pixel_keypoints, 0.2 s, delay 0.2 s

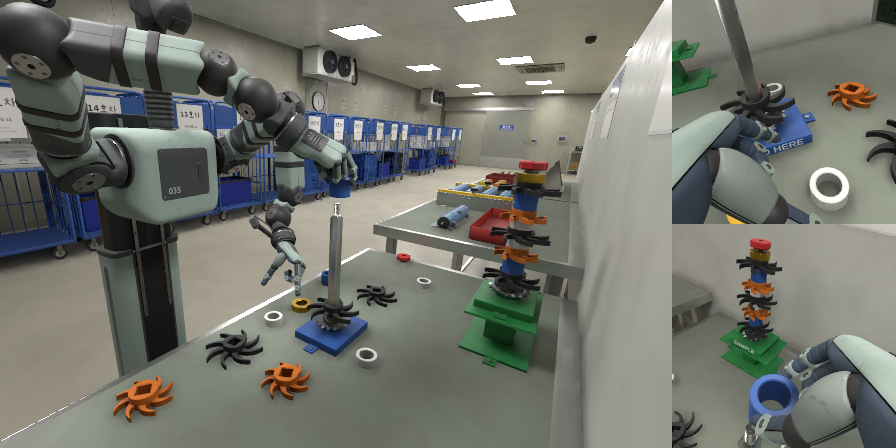R 5 -86 626, 25 61 75, 89 17 -43, 21, tips 12 18 104, 13 65 105, 5 37 53, -9 36 47. L -132 152 783, -32 90 -31, -89 -16 44, 61, tips 13 11 103, 12 -89 104, 5 -36 62, -8 -34 55. Base. Camera 437, 4 -96 -27

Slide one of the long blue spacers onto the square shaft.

R482356524494431515506433526t501516497i501484498m500500500r500500500 L459528502427588504456602501t500500500i500501500m500500500r500500499 B500500500
